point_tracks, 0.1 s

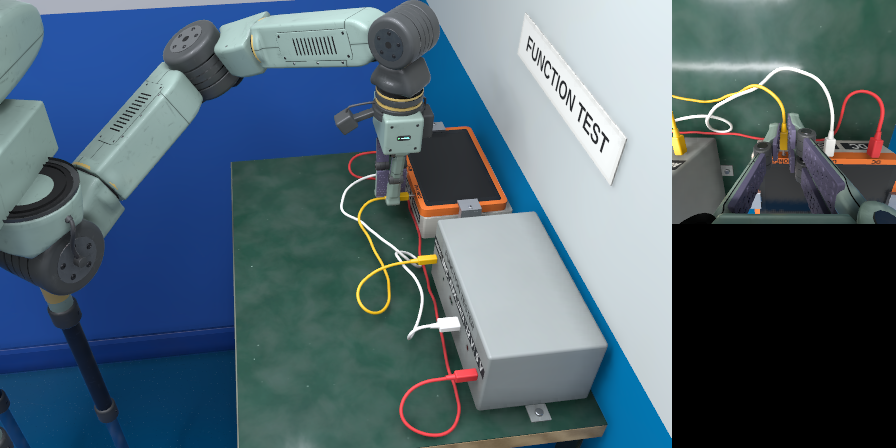R 82 -50 1007, -1 75 66, -14 -65 75, 9. Base. Camera 685, 0 -75 -66
0: (396.2, 120.1, 0.928)
1: (392.8, 195.5, 0.996)
2: (388.9, 183.5, 1.017)
base: (0.000, 0.000, 0.000)

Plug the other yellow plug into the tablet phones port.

0: (403.4, 119.7, 0.929)
1: (400.4, 193.1, 1.000)
2: (397.5, 184.8, 1.015)
